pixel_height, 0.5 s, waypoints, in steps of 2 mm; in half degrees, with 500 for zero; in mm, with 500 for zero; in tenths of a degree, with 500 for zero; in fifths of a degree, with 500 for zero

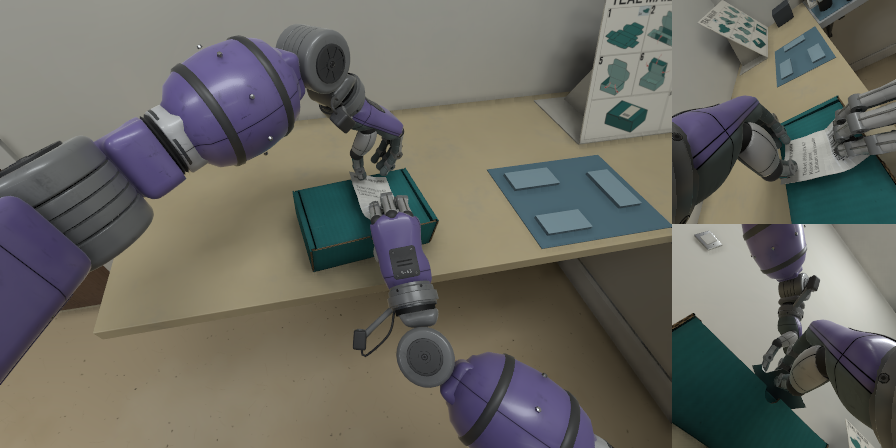R 69 392 341, -3 32 95, -21 -93 31, 0, tips 15 40 124, 21 51 125, 4 49 124, -13 47 121. L 63 382 422, -5 100 -3, -90 -5 -44, 26, tips 15 -27 124, 21 -67 125, 4 -69 125, -12 -66 122. Base. Head -3 52. Camera 1246, 0 78 62, 100 0 0

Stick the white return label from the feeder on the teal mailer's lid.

R382209426500491500500t501505499i499496499m500497499 L376168434498484506487t500493500i500507500m500508500r500505500 B500500500
